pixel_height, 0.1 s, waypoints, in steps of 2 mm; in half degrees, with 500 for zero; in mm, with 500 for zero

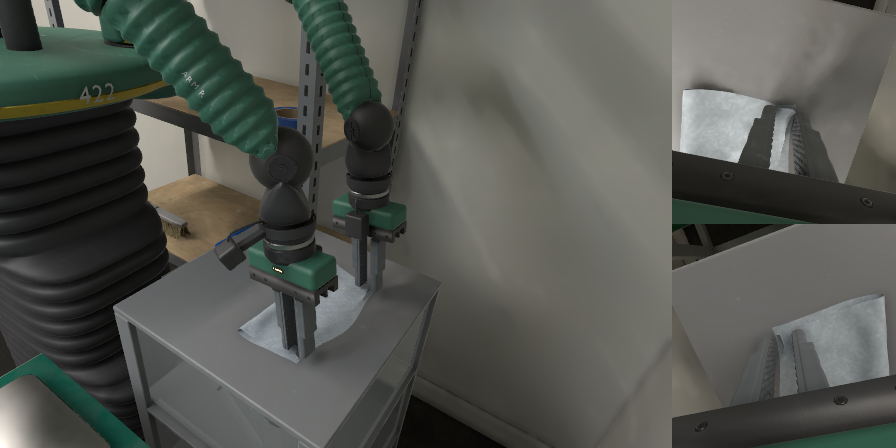R -13 438 414, 12 99 -9, -79 15 59, 19. L 95 438 564, 12 99 -9, 80 -15 -58, 19. Camera 1340, 4 51 86, 100 -9 0

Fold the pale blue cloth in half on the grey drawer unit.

R298334458501500500521 L368273458501501500521
